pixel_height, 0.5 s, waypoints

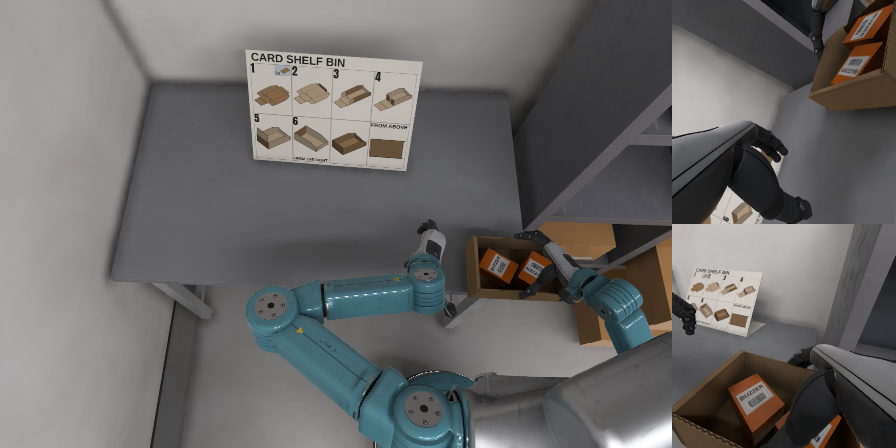R 420 1066 321, -58 81 6, 9 -2 100, 96, tips 16 -24 117, 22 115 118, 4 116 120. L 179 1034 350, -23 93 28, -49 13 -86, 66, tips 15 -6 124, 21 -87 126, 4 -87 126. Base. Camera 1167, 0 93 37, 100 1 0

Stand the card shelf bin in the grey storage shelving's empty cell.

R565263103499534501500t498517506i499475506m501483503 L416248133500500500501t500501500i500500500m500501500
